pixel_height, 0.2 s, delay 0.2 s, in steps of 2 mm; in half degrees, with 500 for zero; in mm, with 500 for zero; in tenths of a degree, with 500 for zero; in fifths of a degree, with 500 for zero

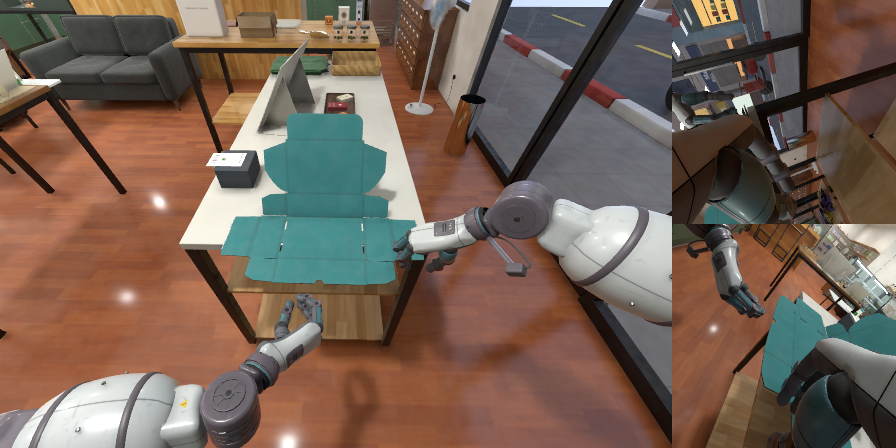R 200 533 363, 1 99 14, -97 -2 24, 34, tips 21 31 153, 30 85 154, 5 85 154. L -97 602 290, -22 35 91, -97 -4 -22, 4, tips 21 -46 153, 30 -70 155, 6 -70 154. Base. Head 0 47. Camera 1373, 0 73 68, 100 0 0

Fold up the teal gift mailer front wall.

R407254422501494499501t500499500i500500500m500501500 L295304385500499500500t500500500i500501499m500500500 B500500500 E499500
